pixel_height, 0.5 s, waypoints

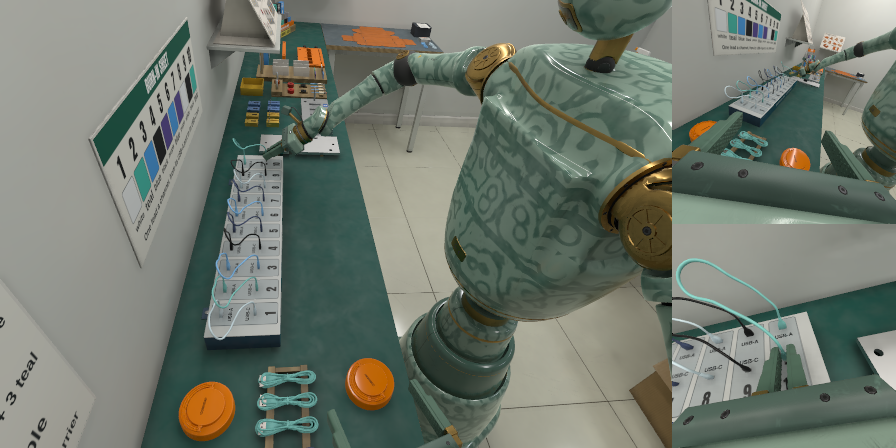R -166 632 1024, -81 58 -9, -10 0 99, 9. L 96 490 199, -36 21 91, 93 1 37, 110. Base. Camera 717, 6 66 75, 100 -9 0

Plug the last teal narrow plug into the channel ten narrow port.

R267158068501501503491 L376405227500501501500 B500500500
